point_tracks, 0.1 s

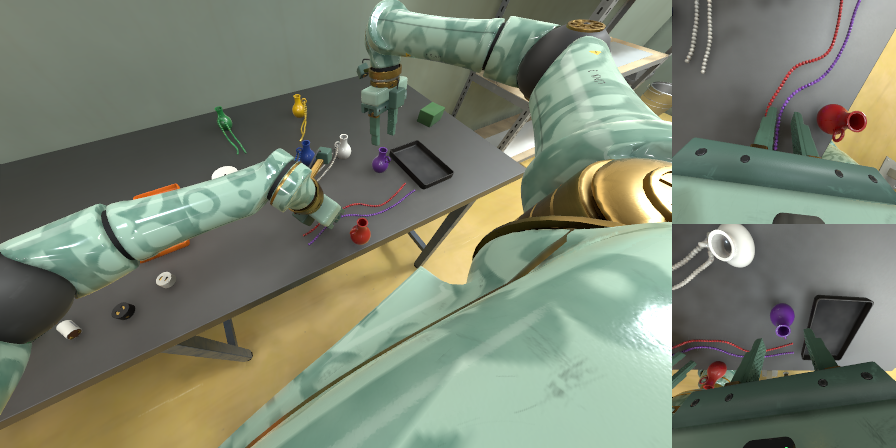R 125 -234 588, 13 67 73, 72 -58 39, 54. L -12 -24 528, 33 19 92, 74 55 -38, 22. Camera 472, 0 -55 -83
0: (383.7, 82.5, 0.500)
1: (373.3, 140.1, 0.573)
2: (391.4, 128.1, 0.602)
10: (307.4, 197.7, 0.417)
11: (336.5, 217.7, 0.520)
12: (323.5, 208.2, 0.536)

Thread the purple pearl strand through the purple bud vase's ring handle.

0: (384.1, 86.0, 0.504)
1: (373.7, 142.6, 0.578)
2: (391.7, 130.7, 0.607)
10: (308.3, 199.5, 0.424)
11: (335.4, 218.2, 0.529)
12: (324.7, 210.3, 0.542)
